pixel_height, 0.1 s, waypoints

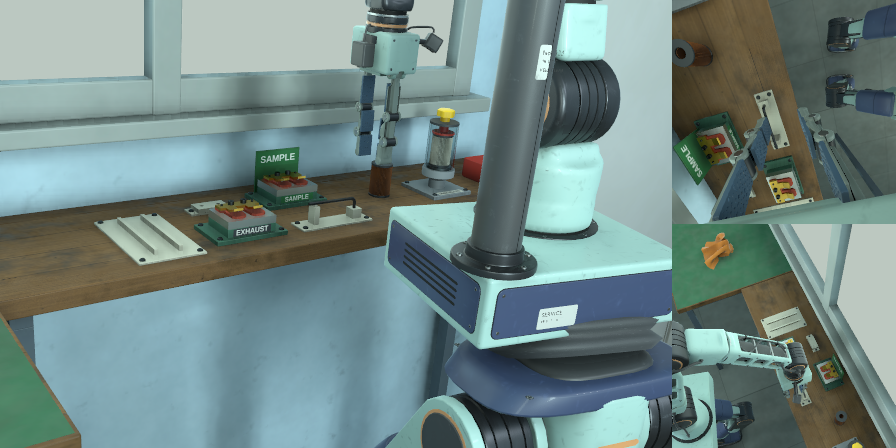R 88 316 1231, 0 100 0, 57 0 -82, 41. Camera 454, 3 35 94, 100 -8 0

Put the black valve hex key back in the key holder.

done
